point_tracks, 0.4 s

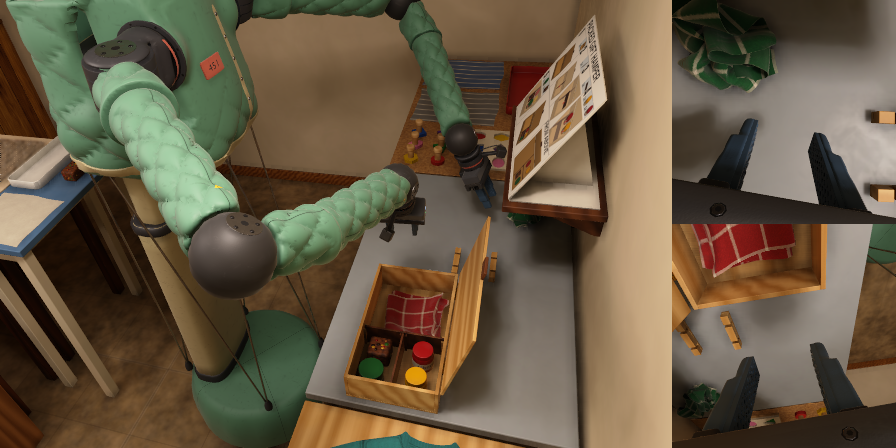R 162 13 1325, 17 46 87, -98 -6 21, 45. L 444 -75 1589, 49 75 45, -42 65 -63, 45. Base. Camera 1129, -10 -75 -65
0: (398.9, 204.0, 1.220)
1: (415.7, 229.1, 1.318)
2: (388.6, 227.5, 1.332)
10: (472.6, 164.2, 1.536)
11: (485.6, 204.3, 1.569)
12: (491.1, 190.2, 1.610)
base: (0.000, 0.000, 0.000)

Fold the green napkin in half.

0: (399.1, 203.6, 1.221)
1: (415.9, 228.7, 1.319)
2: (388.8, 227.1, 1.333)
10: (477.8, 151.6, 1.581)
11: (493.4, 189.6, 1.612)
12: (495.0, 176.5, 1.658)
